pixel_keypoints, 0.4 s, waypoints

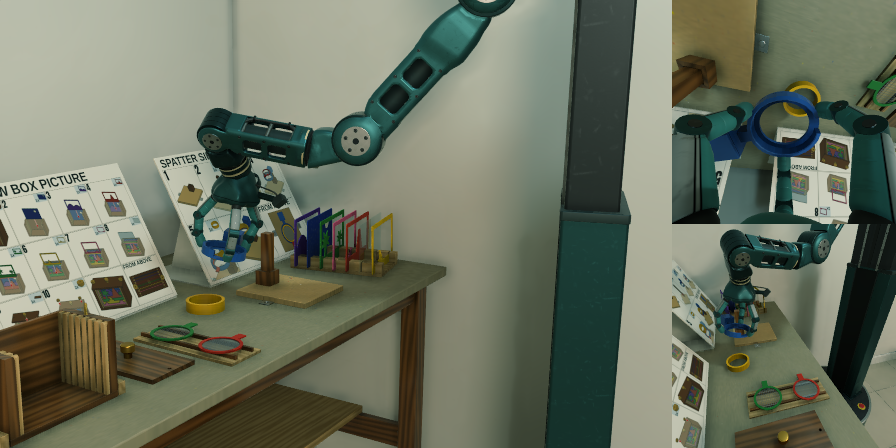R -218 45 1727, -22 95 23, -71 1 -70, 81, tips 0 -48 152, 42 24 152, -43 25 152. Base. Camera 536, 1 -98 -21

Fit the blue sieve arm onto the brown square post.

R431405521432487523417498518t500521495i472484492m528483492 B500500500
